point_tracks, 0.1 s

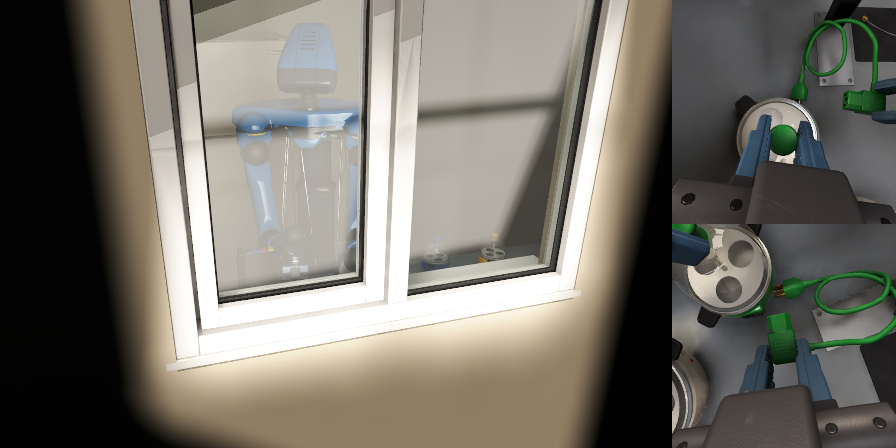R -136 262 1910, 5 100 -5, -99 4 -11, 26. L -64 283 1797, -57 78 26, -11 -38 92, 26. Base. Camera 1094, 0 -92 -39
0: (293.7, 264.6, 1.916)
1: (301.9, 299.3, 1.913)
2: (288.5, 300.0, 1.908)
10: (336.3, 282.9, 1.766)
11: (314.5, 307.2, 1.818)
12: (315.5, 314.7, 1.775)
base: (0.000, 0.000, 0.000)

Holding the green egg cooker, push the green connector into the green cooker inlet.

0: (293.7, 264.7, 1.916)
1: (298.4, 299.6, 1.911)
2: (292.1, 300.0, 1.909)
10: (336.3, 284.5, 1.768)
11: (315.0, 310.9, 1.809)
12: (315.5, 314.2, 1.790)
